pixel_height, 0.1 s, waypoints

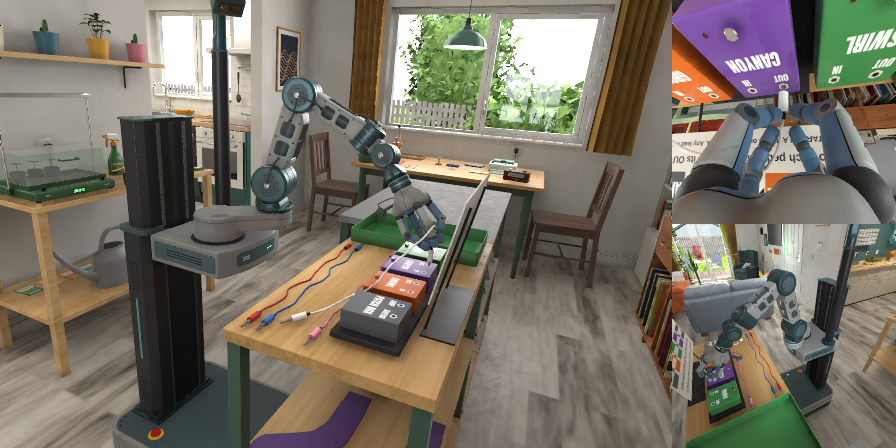R 275 384 1090, 49 79 -37, 87 -44 23, 20, tips 0 -16 159, 23 0 159, 0 23 159, -23 0 159. Base. Camera 517, 2 31 95, 100 -6 0

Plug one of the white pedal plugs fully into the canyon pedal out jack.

R430240134499500499483t500508498i490500500m500489499r511500499 B500500499
